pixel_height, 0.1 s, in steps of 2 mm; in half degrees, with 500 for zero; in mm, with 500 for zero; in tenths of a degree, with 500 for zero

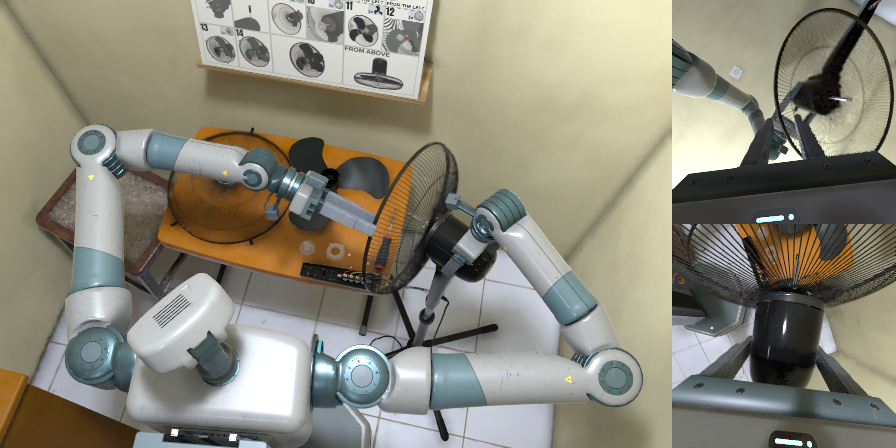R 249 1274 543, -10 99 12, 66 -2 75, 108. L 38 1148 556, 89 27 -37, 13 63 76, 39. Base. Camera 2259, -3 90 44, 100 3 0

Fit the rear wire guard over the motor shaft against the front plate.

R462251493500500500490 L370210533496511502504
